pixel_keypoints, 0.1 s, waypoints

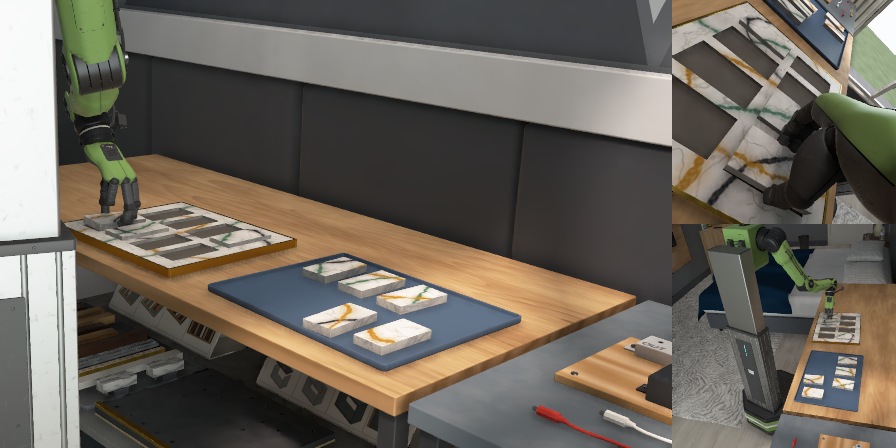R -421 -17 1815, -14 95 27, 72 29 -63, 49, tips 14 12 125, 23 77 125, 5 77 125, -10 43 56. Base. Camera 518, 5 -96 -26

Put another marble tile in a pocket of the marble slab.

R287396499274480497291492502t501512498i500494499m500493499r500500500 B500500499
